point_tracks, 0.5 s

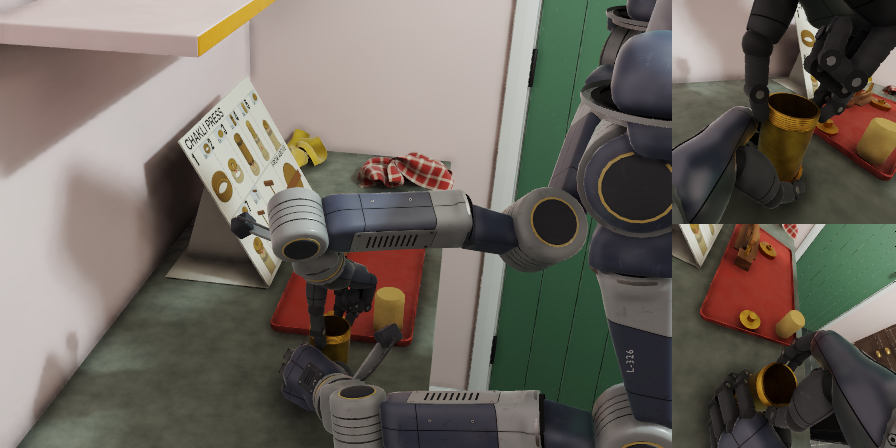R -5 143 1093, -3 90 43, 51 -36 78, 50, tips 12 12 124, 24 77 125, 6 77 125, -10 43 56, -22 41 51. L -5 212 1134, 26 24 94, 83 44 -34, 54, tips 15 -12 124, 21 -79 125, 5 -84 126, -12 -84 122, -28 -79 109. Base. Camera 1511, 3 -90 -44
0: (333.5, 249.2, 1.041)
1: (318.2, 337.3, 1.066)
2: (343.9, 314.1, 1.121)
3: (0.012, 0.012, 0.124)
4: (0.024, 0.077, 0.125)
5: (0.006, 0.077, 0.125)
6: (-0.010, 0.043, 0.056)
7: (-0.022, 0.041, 0.051)
10: (306.9, 363.6, 1.021)
11: (352.6, 382.4, 1.121)
12: (310.3, 356.6, 1.146)
13: (0.015, -0.012, 0.124)
14: (0.021, -0.079, 0.125)
15: (0.005, -0.084, 0.126)
16: (-0.012, -0.084, 0.122)
17: (-0.028, -0.079, 0.109)
base: (0.000, 0.000, 0.000)

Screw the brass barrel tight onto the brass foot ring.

0: (333.1, 248.6, 1.044)
1: (316.0, 337.5, 1.067)
2: (344.6, 312.4, 1.126)
3: (0.012, 0.008, 0.124)
4: (0.024, 0.080, 0.126)
5: (0.006, 0.081, 0.125)
6: (-0.011, 0.043, 0.056)
10: (308.2, 365.0, 1.021)
11: (348.4, 380.5, 1.124)
12: (314.4, 359.9, 1.143)
13: (0.016, -0.038, 0.119)
14: (0.021, -0.070, 0.125)
15: (0.004, -0.074, 0.124)
16: (-0.011, -0.078, 0.122)
17: (-0.028, -0.078, 0.109)
